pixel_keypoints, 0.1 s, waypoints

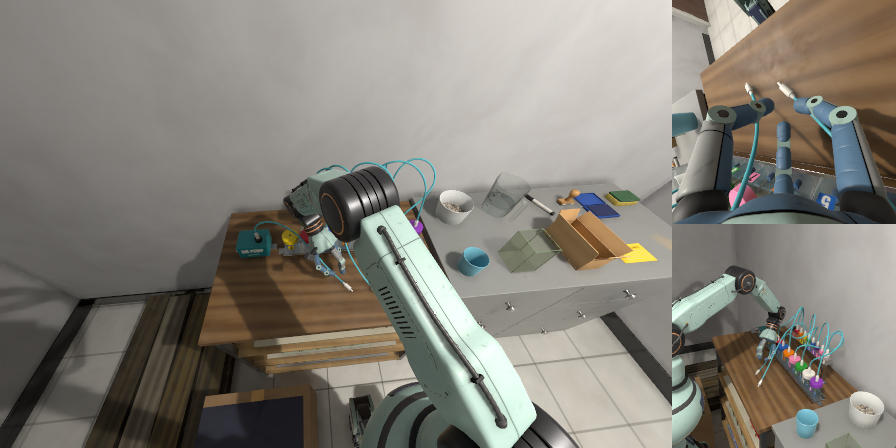R 6 148 765, 45 84 30, -55 0 84, 27, tips 0 -22 146, 19 11 147, -19 10 147. Base. Head -6 50. Camera 1552, 0 -64 -77

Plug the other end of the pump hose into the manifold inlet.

R486527505505572513500569498t500508497i490494495m510495495 B500500500 E497500
